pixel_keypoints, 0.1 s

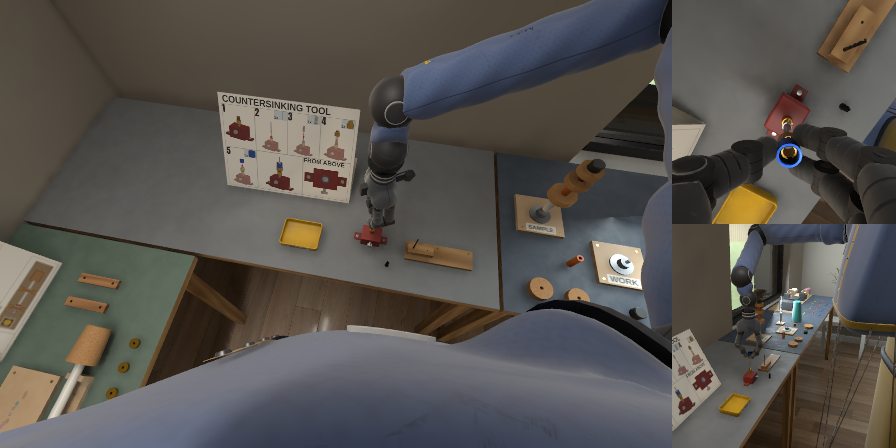R 105 -27 872, 0 46 89, 28 85 -45, 10, tips 0 -16 177, 15 17 178, -15 15 178. Camera 915, 0 -46 -89

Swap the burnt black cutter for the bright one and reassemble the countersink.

R541448503535480500538488505t500506498i500494498m500496500
